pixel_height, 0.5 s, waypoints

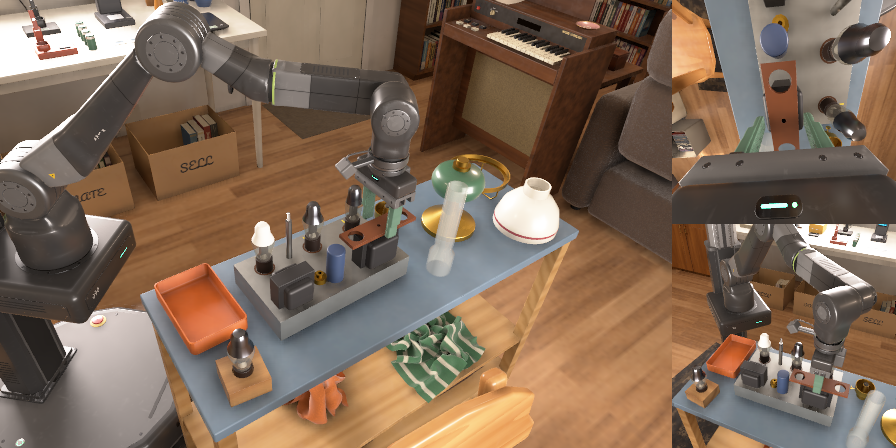R 110 603 744, -1 100 0, -60 0 80, 56. Camera 747, 3 64 77, 100 -5 0

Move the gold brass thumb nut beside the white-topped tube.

R346227162500518499478
